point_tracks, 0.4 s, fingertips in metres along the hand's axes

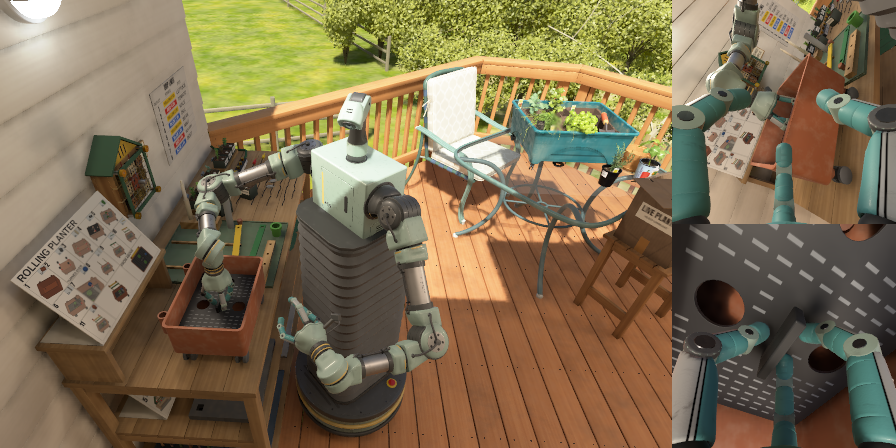R -391 266 1366, -3 80 61, 100 5 -3, 31, tips 0 -24 147, 20 12 146, -19 12 146. L -126 256 1174, -53 -52 67, 73 12 67, 67, tips 0 42 146, 36 -21 147, -36 -21 146. Base. Camera 1999, 1 -79 -61
0: (215.1, 275.9, 1.293)
1: (213.2, 300.6, 1.366)
2: (227.9, 301.5, 1.365)
3 thumb: (0.000, -0.024, 0.147)
4 index: (0.020, 0.012, 0.146)
5 middle: (-0.019, 0.012, 0.146)
10: (312.1, 339.6, 1.094)
11: (303.6, 309.9, 1.203)
12: (279.7, 310.6, 1.145)
13 thumb: (0.000, 0.042, 0.146)
14 index: (0.036, -0.021, 0.147)
15 middle: (-0.036, -0.021, 0.146)
base: (0.000, 0.000, 0.000)

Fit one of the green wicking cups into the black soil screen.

0: (213.8, 271.2, 1.281)
1: (211.0, 296.3, 1.354)
2: (227.8, 297.3, 1.353)
3 thumb: (0.000, -0.028, 0.147)
4 index: (0.024, 0.014, 0.146)
5 middle: (-0.024, 0.014, 0.147)
10: (312.1, 339.7, 1.094)
11: (303.6, 310.0, 1.203)
12: (279.7, 310.7, 1.144)
